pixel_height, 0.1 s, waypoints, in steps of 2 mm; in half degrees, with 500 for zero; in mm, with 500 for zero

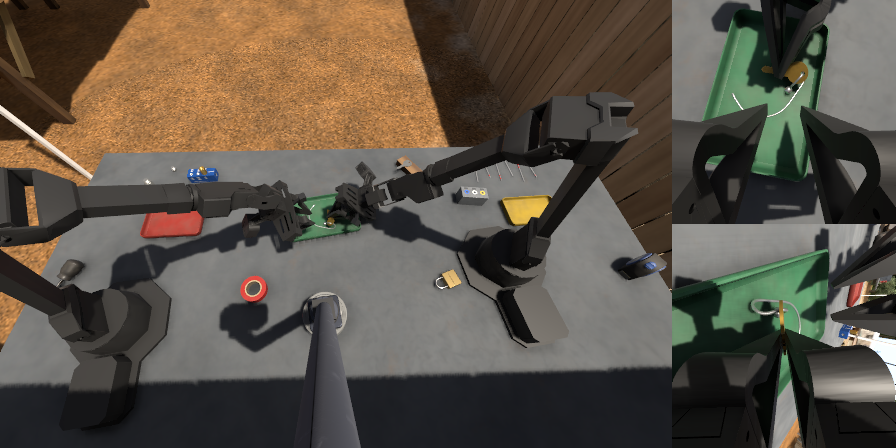R -15 621 361, -78 62 4, -62 -78 -2, 1. L -71 594 332, 52 83 20, 33 2 -94, 30. Camera 1509, 0 88 47, 100 0 0

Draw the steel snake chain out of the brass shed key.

R330213444498500501499 L309217457
